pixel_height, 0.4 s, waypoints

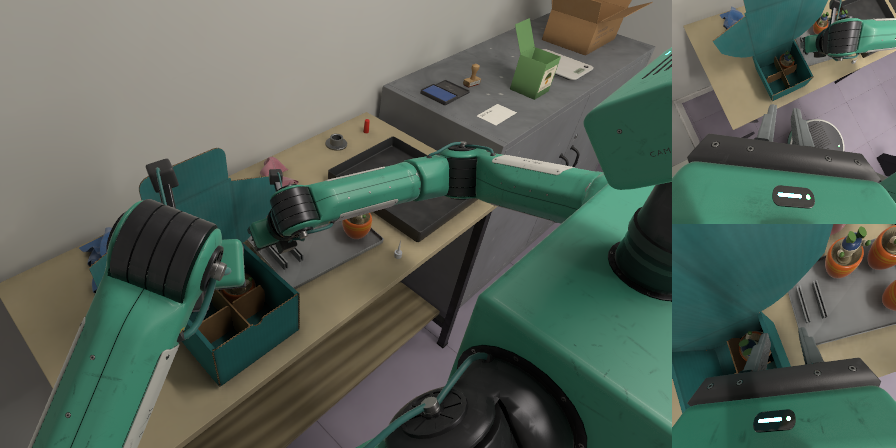R -107 744 751, -29 83 47, 86 1 51, 42. L -143 473 410, -8 82 57, 99 -1 14, 22. Base. Camera 906, 3 68 74, 100 -4 0

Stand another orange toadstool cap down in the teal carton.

R304222169499533500505 L202277433 B500500500
